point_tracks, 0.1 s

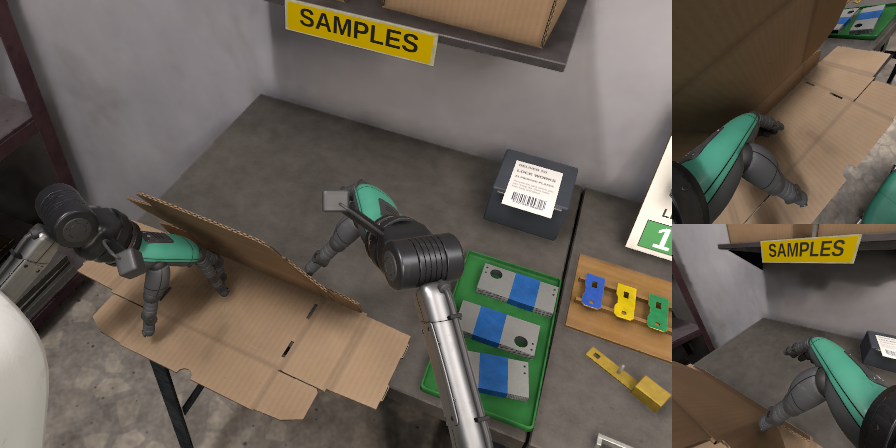R -12 8 783, -59 32 74, 27 -79 55, 96, tips 16 -13 123, 21 102 125, 4 106 125, -13 107 122, -28 104 102. L -206 114 821, 5 83 56, -72 41 -55, 96, tips 15 12 123, 21 -104 125, 4 -106 126, -12 -107 122, -28 -104 102. Base. Camera 1549, 3 -70 -71
0: (385.1, 197.2, 0.694)
1: (312.9, 265.4, 0.751)
2: (337.5, 195.2, 0.815)
3: (0.016, -0.013, 0.123)
4: (0.021, 0.102, 0.125)
5: (0.004, 0.106, 0.125)
6: (-0.013, 0.107, 0.122)
7: (-0.028, 0.104, 0.102)
10: (168.3, 234.5, 0.755)
11: (148.3, 326.9, 0.789)
12: (220.7, 285.7, 0.854)
13: (0.015, 0.012, 0.123)
14: (0.021, -0.104, 0.125)
15: (0.004, -0.106, 0.126)
16: (-0.012, -0.107, 0.122)
17: (-0.028, -0.104, 0.102)
base: (0.000, 0.000, 0.000)

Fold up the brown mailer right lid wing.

0: (385.4, 197.2, 0.697)
1: (313.4, 265.1, 0.755)
2: (337.9, 195.3, 0.818)
3: (0.014, -0.014, 0.123)
4: (0.021, 0.106, 0.124)
10: (172.8, 238.9, 0.766)
11: (149.6, 330.9, 0.796)
12: (221.5, 292.2, 0.863)
14: (0.021, -0.106, 0.125)
15: (0.002, -0.111, 0.126)
